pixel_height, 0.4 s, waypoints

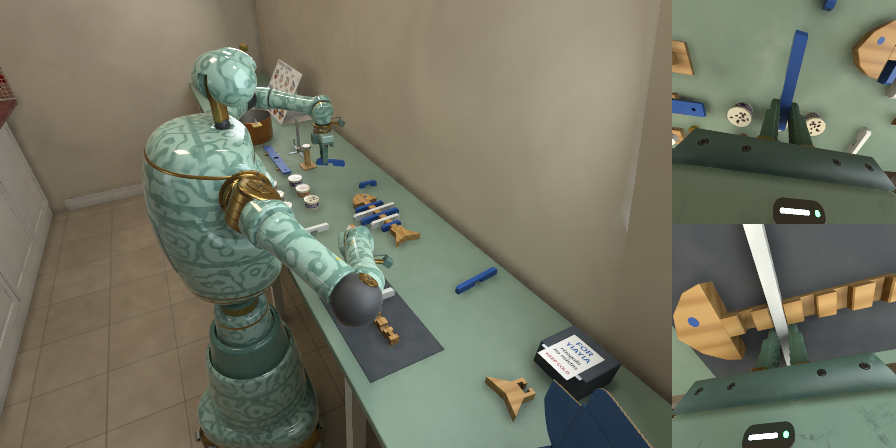R 32 806 769, 0 100 0, 42 0 -91, 13. L -69 689 1433, -1 100 1, 35 1 -94, 13. Base. Camera 829, -2 57 82, 100 3 0

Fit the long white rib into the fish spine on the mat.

R355302021500500500511 L323159140500500500487 B500500500
